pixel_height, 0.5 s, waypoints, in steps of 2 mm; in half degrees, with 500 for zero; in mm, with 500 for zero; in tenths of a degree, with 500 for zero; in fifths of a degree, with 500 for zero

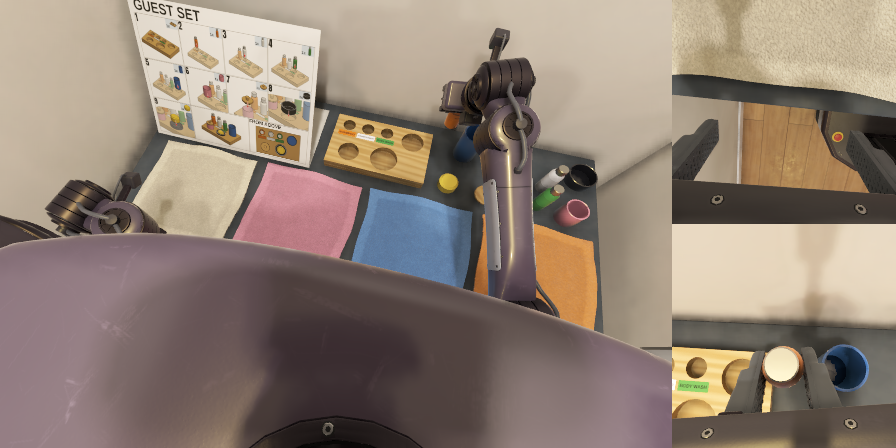R 264 521 480, 8 83 55, 99 -1 -13, 29. L -388 634 201, 0 100 0, 97 0 -24, 110. Base. Head 14 68. Camera 1476, 0 93 38, 100 0 0

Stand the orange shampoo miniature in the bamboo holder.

R367100461500477500496 L155247421 B500500500
